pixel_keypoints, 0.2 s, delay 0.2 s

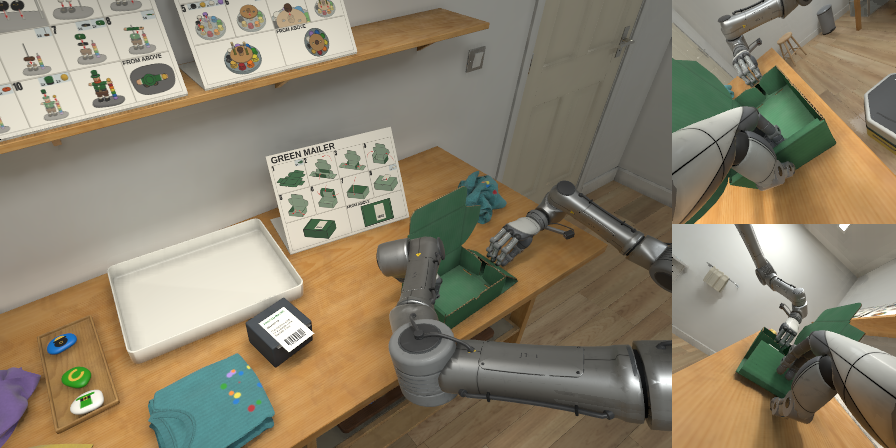R 474 106 1347, -51 83 24, -68 -21 -70, 36, tips 14 25 134, 25 77 136, 7 77 135, -12 77 131. L 221 212 1210, -4 81 59, -80 33 -50, 4, tips 17 -40 133, 24 -60 133, 7 -61 133, -11 -61 130. Base. Camera 1780, -2 -78 -62

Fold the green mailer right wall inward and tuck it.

R686509509662562500655552494t500500500i500500500m500500500r500500500 L592574505582626506586622503t503473488i499511495m500504498r500501499 B500500500
